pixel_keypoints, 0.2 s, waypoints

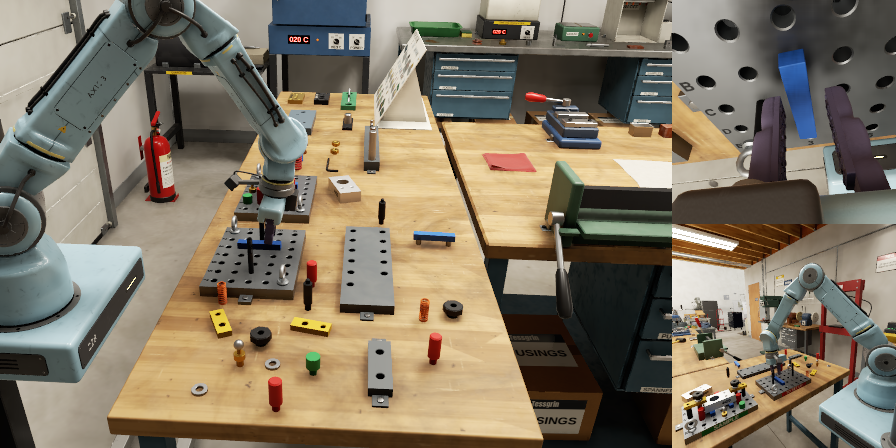R -131 14 1193, -16 88 45, -5 45 -89, 26. Base. Camera 600, 2 -89 -45

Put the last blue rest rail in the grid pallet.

R455408498454484497451499497 B500500500
